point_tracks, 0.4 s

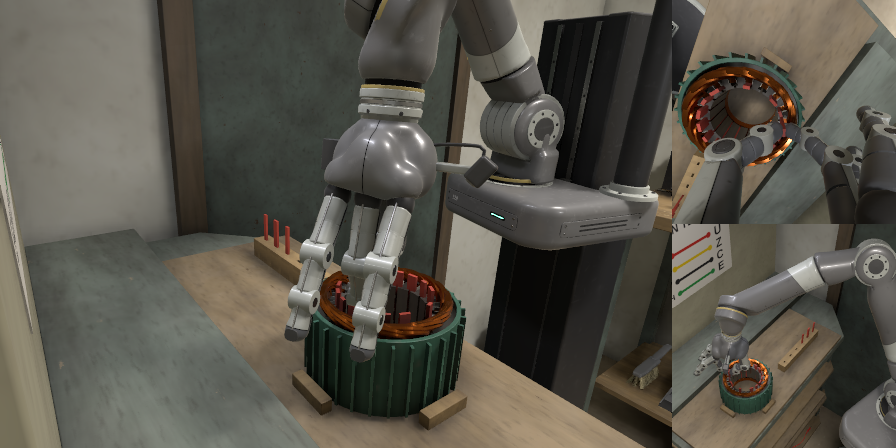R 36 71 466, -8 97 24, -41 18 -89, 0, tips 0 -13 176, 30 99 174, 0 10 178, -30 100 175. Camera 363, 3 -94 -33
0: (382.0, 176.3, 0.437)
1: (372.7, 288.4, 0.475)
2: (366.1, 294.5, 0.457)
3: (0.000, -0.013, 0.176)
4: (0.030, 0.099, 0.174)
5: (0.000, 0.010, 0.178)
6: (-0.030, 0.100, 0.175)

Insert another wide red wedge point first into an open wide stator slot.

0: (382.3, 173.0, 0.436)
1: (375.2, 283.6, 0.479)
2: (363.9, 293.9, 0.449)
3: (0.000, -0.021, 0.176)
4: (0.030, 0.107, 0.170)
5: (0.000, 0.019, 0.178)
6: (-0.030, 0.107, 0.171)
